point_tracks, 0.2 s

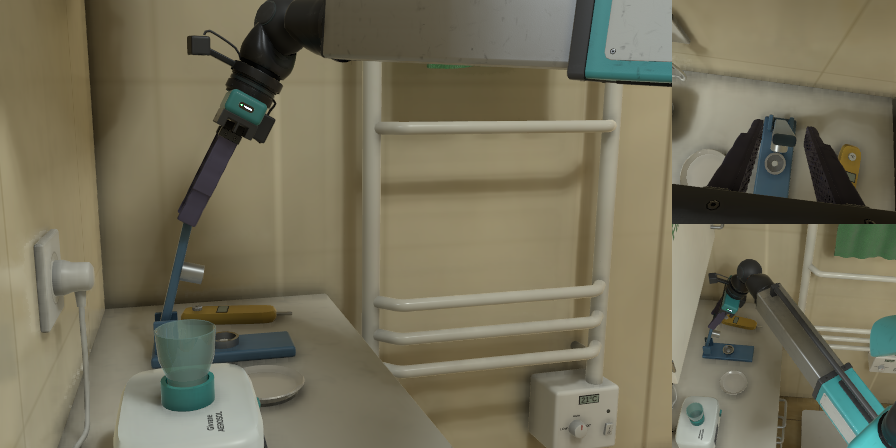R -191 -17 858, -46 89 5, -22 -17 96, 48. Camera 331, 0 -99 -17
0: (230.2, 128.2, 0.851)
1: (189.1, 214.4, 0.825)
2: (188.9, 206.6, 0.890)

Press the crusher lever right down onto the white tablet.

0: (230.6, 128.8, 0.851)
1: (188.8, 213.1, 0.838)
2: (188.7, 208.3, 0.877)
